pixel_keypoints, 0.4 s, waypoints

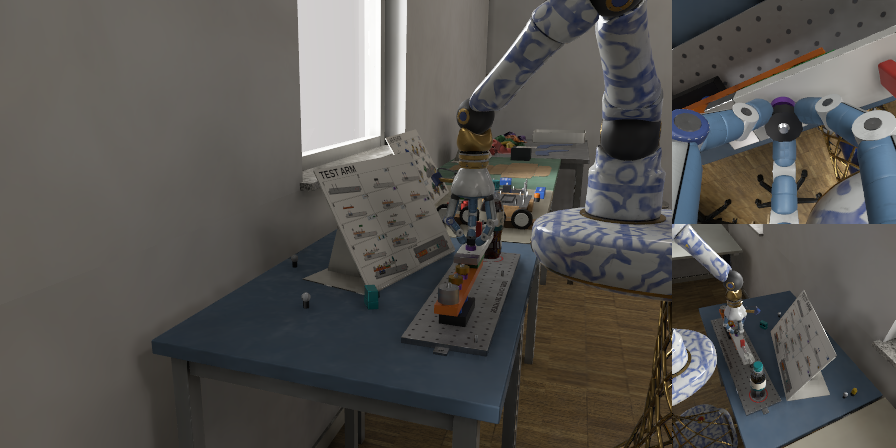R 283 28 1186, 2 97 24, 97 -8 23, 20, tips 0 -18 145, 15 8 146, -16 10 147. Base. Camera 445, -2 -97 -24

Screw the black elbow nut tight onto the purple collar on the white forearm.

R635434500627518507640519492t500510496i482495491m516488491 B500500500
